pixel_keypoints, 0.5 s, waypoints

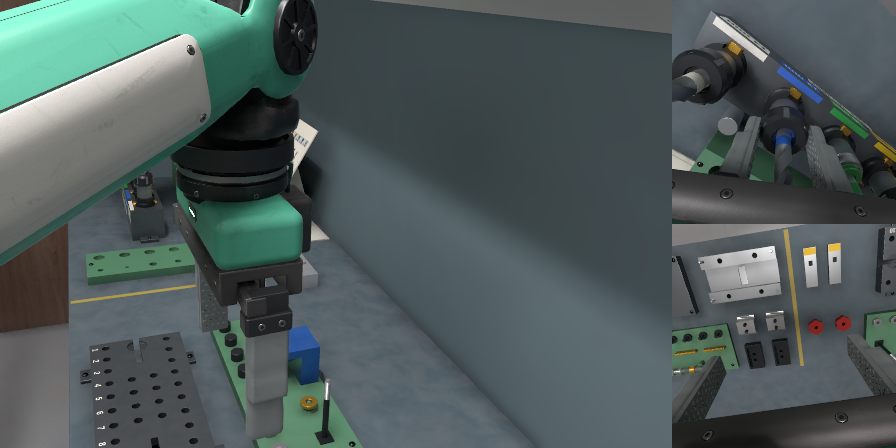R -66 89 393, -5 92 38, -42 -36 83, 110. L -465 -143 1404, -6 93 38, -76 -28 58, 41. Base. Camera 568, 6 -92 -38

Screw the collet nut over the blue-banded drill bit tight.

R397442500 L300333501298403505311414496 B500500500
